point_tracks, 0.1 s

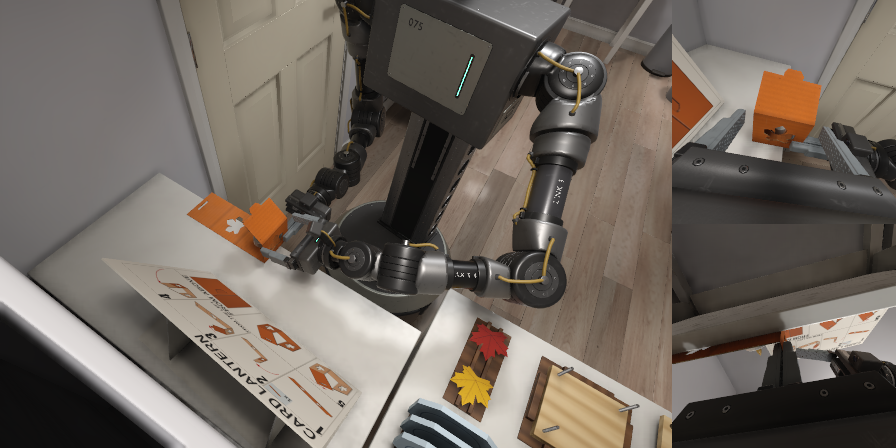R -122 27 921, -53 66 -53, 84 47 -26, 1. L -117 24 842, -81 -23 54, 53 -66 52, 103. Base. Camera 1592, 7 -58 -81
0: (312.6, 202.6, 0.984)
1: (280.9, 232.0, 0.923)
2: (287.9, 236.1, 0.918)
10: (325.3, 248.2, 0.777)
11: (298.2, 215.6, 0.874)
12: (264.3, 253.5, 0.810)
base: (0.000, 0.000, 0.000)

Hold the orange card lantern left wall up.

0: (312.5, 202.8, 0.985)
1: (281.0, 232.3, 0.924)
2: (287.7, 236.3, 0.919)
10: (319.5, 250.6, 0.798)
11: (293.3, 217.8, 0.893)
12: (259.8, 255.0, 0.829)
